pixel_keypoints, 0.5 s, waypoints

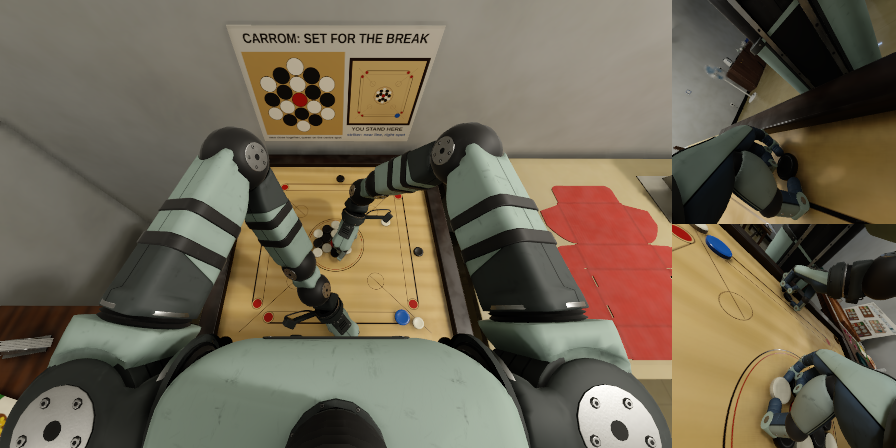R 30 80 733, 0 47 88, -51 76 -40, 15, tips 14 20 91, 14 58 91, 6 38 54, -9 36 48. L 14 288 625, 0 47 88, -71 -62 33, 20, tips 14 -16 90, 14 -62 90, 6 -37 62, -8 -34 55. Base. Head 0 62. Camera 683, 0 -47 -88

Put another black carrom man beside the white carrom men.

R511512502513529504506546498t500499500i500501500m500500500r500500500 L506658506500657503508670507t500495500i500504501m500500500r500500500 B500500500
